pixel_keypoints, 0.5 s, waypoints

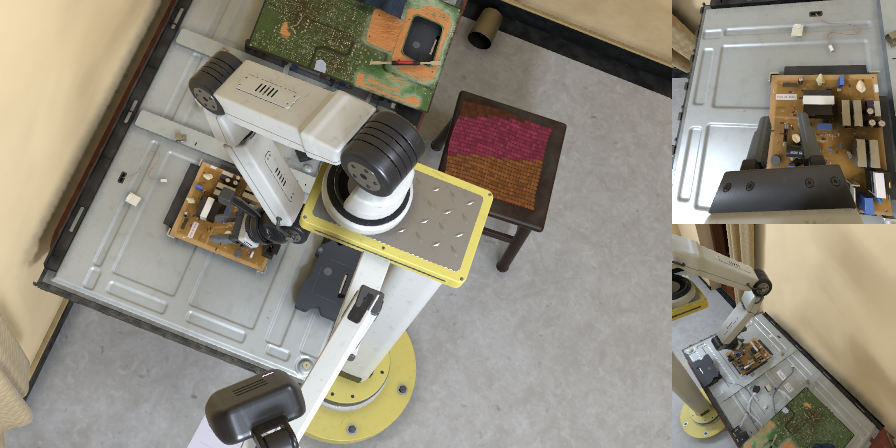R -219 9 1977, -80 5 60, 22 -90 37, 31. Camera 1963, 14 -35 -93

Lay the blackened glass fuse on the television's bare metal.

R432507505381528506386497504
